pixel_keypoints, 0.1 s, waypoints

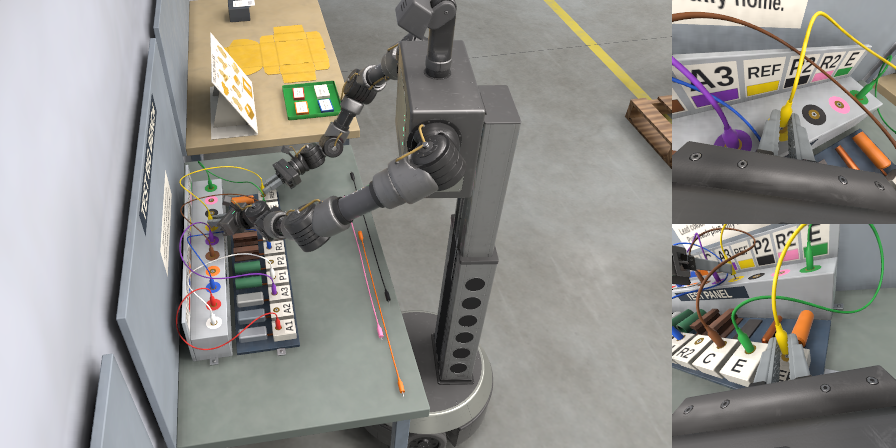R -251 -125 2234, -80 57 -19, -55 -57 62, 12. L -391 -10 2022, -80 6 59, 44 -62 65, 12. Base. Camera 1494, -2 -73 -68

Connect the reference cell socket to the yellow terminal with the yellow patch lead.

R456424505431454508427450504 L405497507380498505377503509 B500500500
